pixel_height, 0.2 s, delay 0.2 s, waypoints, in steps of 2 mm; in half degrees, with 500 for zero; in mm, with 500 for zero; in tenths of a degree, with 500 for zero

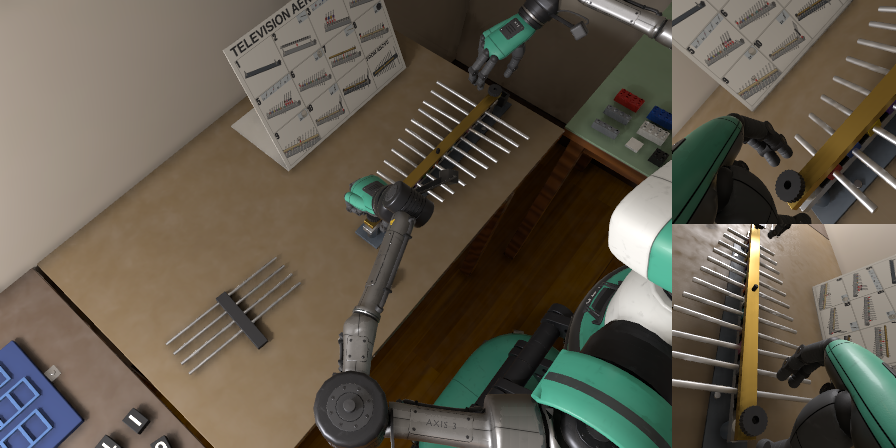R 346 911 873, -2 100 -1, -91 -2 -41, 60, tips 15 10 124, 23 84 126, 6 85 125, -10 40 66, -21 39 60. L 73 945 548, 1 100 0, 53 0 -85, 55, tips 15 -11 124, 24 -82 125, 6 -82 125, -10 -41 61, -22 -40 55. Base. Camera 1835, 0 87 48, 100 0 0

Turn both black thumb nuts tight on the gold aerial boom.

R497080456500485498501t500499500i500501500m500498500r500500500l500500500 L373212445499421501504t500502500i500498500m500498500r500500503l500500503 B500500500
